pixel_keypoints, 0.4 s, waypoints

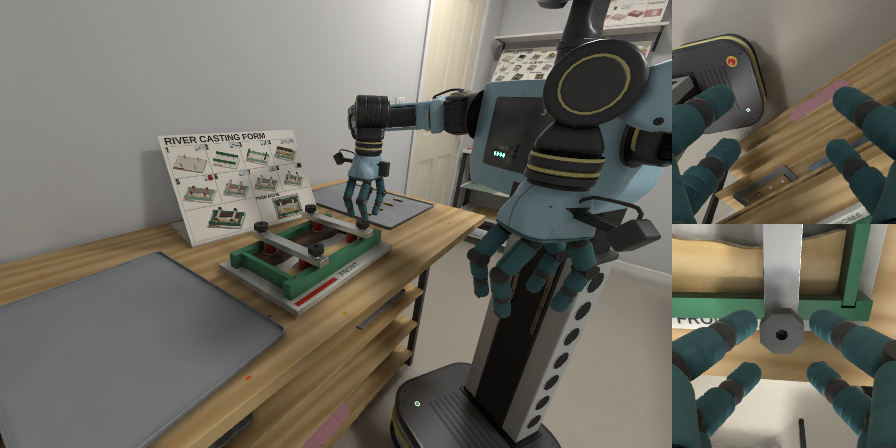R 66 -32 717, -4 92 39, 59 -30 75, 29, tips 19 -23 131, 19 22 131, -19 23 131, -19 -23 131. L 216 82 351, -4 92 39, -98 4 -17, 56, tips 19 36 131, 19 -36 131, -19 -36 131, -19 36 131. Base. Camera 376, 4 -92 -39

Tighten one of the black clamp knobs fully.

R529419512519498508532488514i500500500m500500500r500499500 L714457501651606499710599502i500500500m500500500r500500500
